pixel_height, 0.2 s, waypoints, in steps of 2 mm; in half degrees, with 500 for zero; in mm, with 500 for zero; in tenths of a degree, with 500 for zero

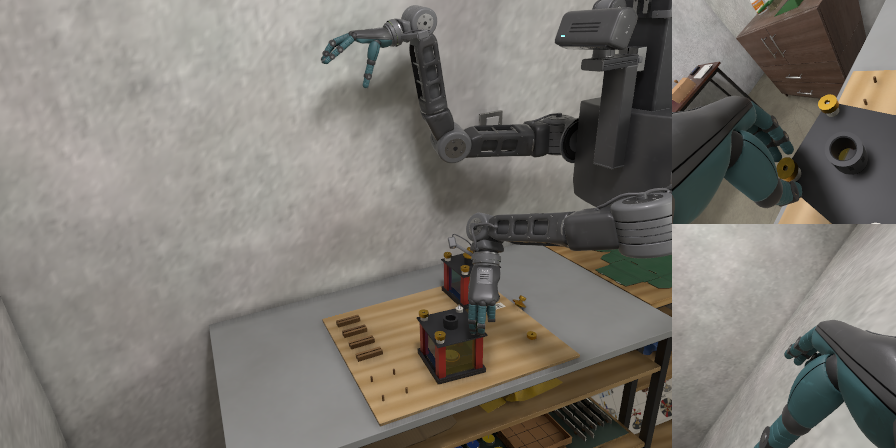R 15 121 1233, -58 80 -13, -78 -59 -19, 96, tips 15 -12 123, 21 106 124, 4 106 125, -13 107 122. L 264 684 929, 0 100 -1, 30 1 95, 33, tips 15 -23 125, 24 -71 126, 6 -71 125, -10 -40 66. Base. Camera 830, -4 39 92, 99 10 0

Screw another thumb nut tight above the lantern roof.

R346070355 L477323073500500500498t500497500i500503500m500502500r500500500 B500500500
